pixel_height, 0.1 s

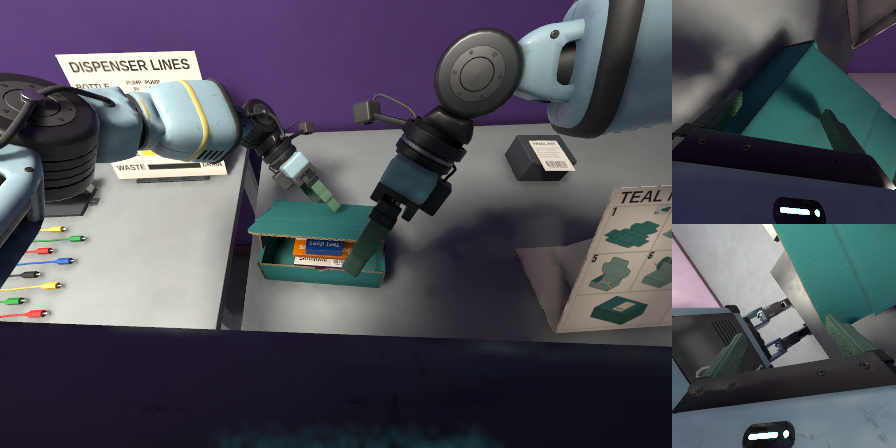R 41 316 188, -42 83 -36, 35 51 78, 110. L -27 487 394, 63 71 -32, 37 -63 -68, 110. Base. Head 2 56. Camera 591, 0 83 56, 100 0 0

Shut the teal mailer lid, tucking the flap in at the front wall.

R345250283489486498500 L323200104500500500499 B500500500
